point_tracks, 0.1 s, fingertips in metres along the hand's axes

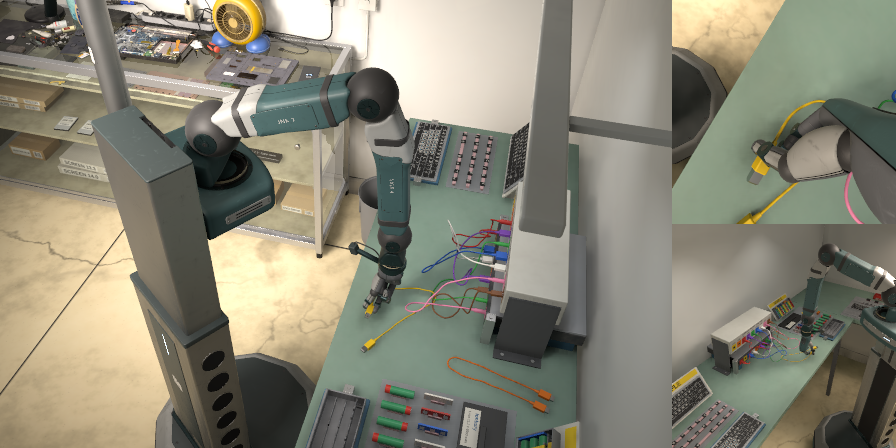R 99 210 1546, -30 94 17, 39 -4 92, 0, tips 44 49 118, 20 50 121, 5 40 64. Base. Camera 1255, 0 -72 -69
0: (391.2, 263.5, 1.525)
1: (374.3, 310.0, 1.537)
2: (377.0, 308.6, 1.555)
3 thumb: (0.044, 0.049, 0.118)
4 index: (0.020, 0.050, 0.121)
5 middle: (0.005, 0.040, 0.064)
base: (0.000, 0.000, 0.000)

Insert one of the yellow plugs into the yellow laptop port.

0: (386.9, 247.7, 1.560)
1: (378.6, 295.8, 1.566)
2: (379.6, 294.1, 1.586)
3 thumb: (0.032, 0.050, 0.119)
4 index: (0.020, 0.046, 0.119)
5 middle: (0.006, 0.040, 0.064)
